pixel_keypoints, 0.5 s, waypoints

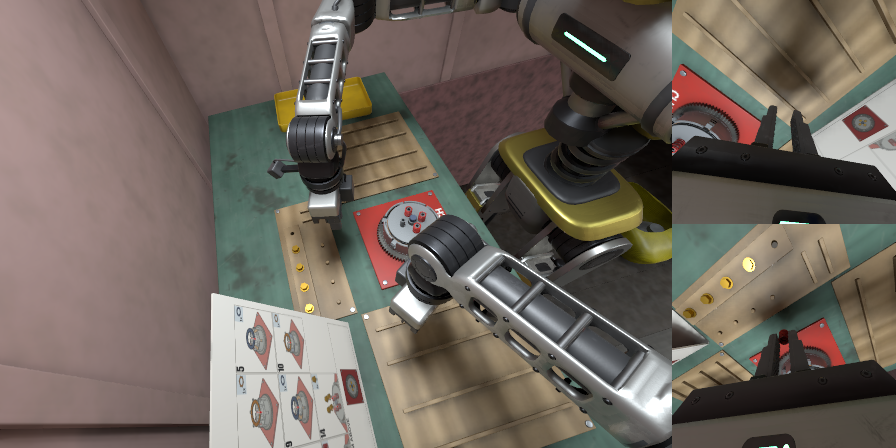R 0 -10 609, 16 52 84, 6 -85 52, 14. L 136 140 505, 9 54 84, -70 64 -33, 21. Base. Camera 599, -9 -54 -84

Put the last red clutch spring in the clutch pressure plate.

R545413458556481466552464463 L512557595509613578524589576 B500500500
